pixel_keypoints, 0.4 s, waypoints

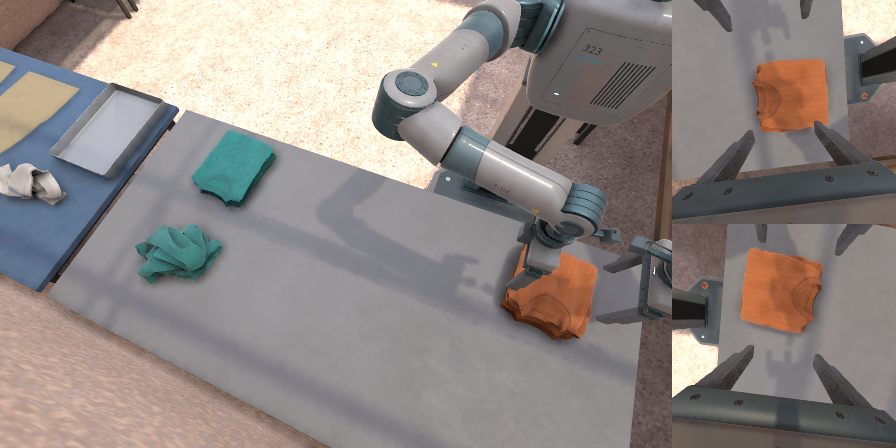R 420 87 801, 11 42 90, -39 85 -35, 110. L 596 151 761, 1 38 92, 40 -85 35, 110. Base. Camera 979, -6 -40 -91

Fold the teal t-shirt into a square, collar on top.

R701526501685519501673593501 L814581500772562500765643500 B513416500
